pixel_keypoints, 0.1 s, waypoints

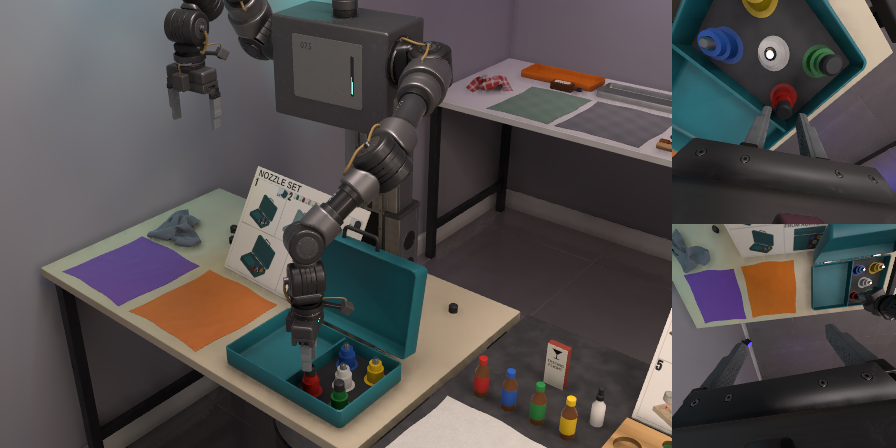R -314 -237 1898, 2 88 47, 82 26 -51, 110. L -59 297 1848, 2 88 47, -19 46 -87, 36. Base. Camera 1230, -2 -88 -47

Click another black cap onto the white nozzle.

R355264500 L472590482470674481476648485 B500500500
